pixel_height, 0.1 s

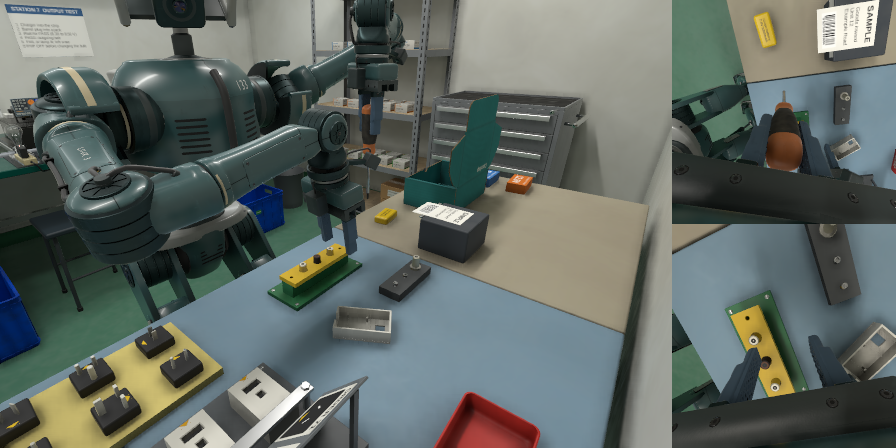R 2 319 593, 11 99 11, 66 1 -75, 56. L 68 147 766, -1 100 -1, 49 0 -87, 29. Base. Camera 413, 0 43 90, 100 1 0

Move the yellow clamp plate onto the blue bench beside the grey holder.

R318238095504487497500 L369126266500500500471 B500500500
